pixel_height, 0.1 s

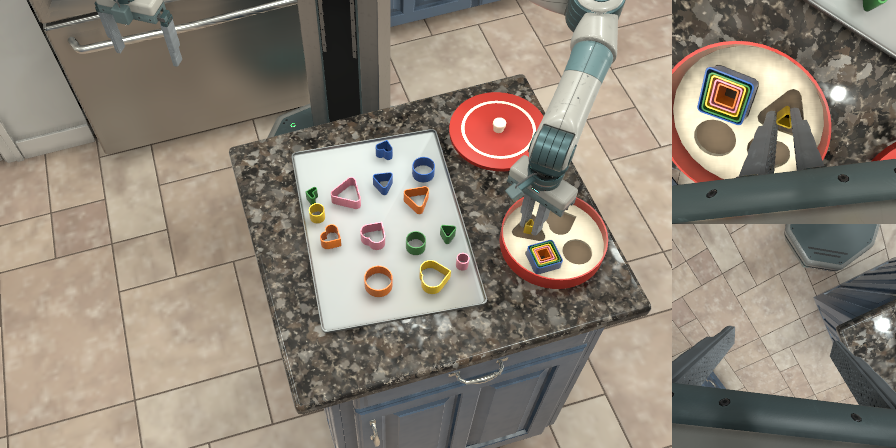R -478 1246 1242, 0 100 0, 94 0 -33, 128. L 328 1449 902, 0 100 0, -72 0 70, 19. Base. Camera 1481, -5 84 53, 100 6 0

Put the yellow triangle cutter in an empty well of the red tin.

R147051235500500500500 L530224031500499500515 B500500500
